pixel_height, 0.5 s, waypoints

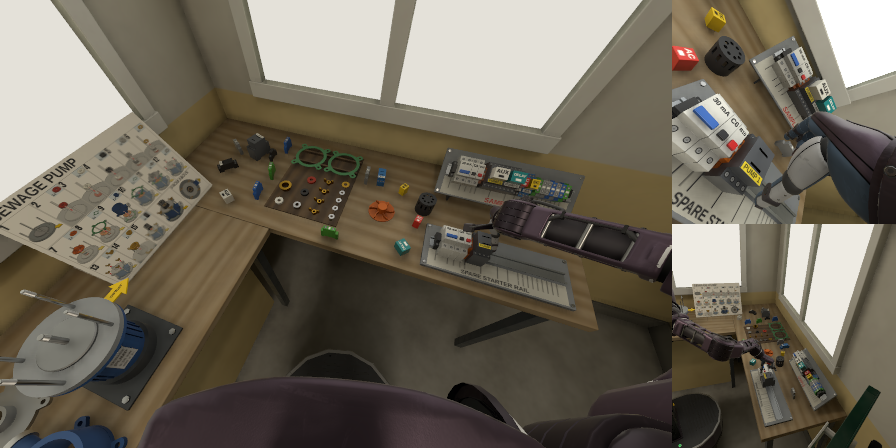R 414 536 333, 31 94 -11, 34 0 94, 53, tips 13 -5 105, 13 83 106, 5 37 62, -9 34 54, -18 33 49. Base. Camera 667, 0 83 56, 100 0 0

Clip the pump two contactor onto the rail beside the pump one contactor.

R493232131500500500501t500499500i500502500m500500500r500500500l500500500 B508498523
